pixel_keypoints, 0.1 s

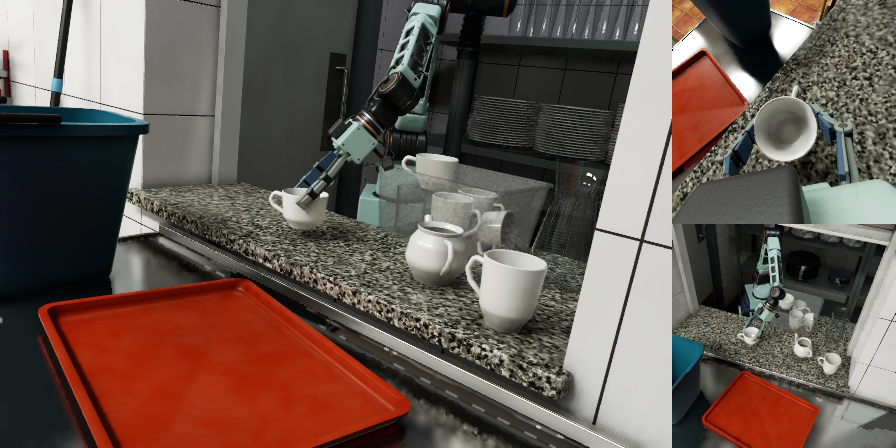R -68 -59 1147, -69 72 10, -15 -27 95, 90. Camera 334, 11 -96 -26

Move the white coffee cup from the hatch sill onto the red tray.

R508377495469448501466434490
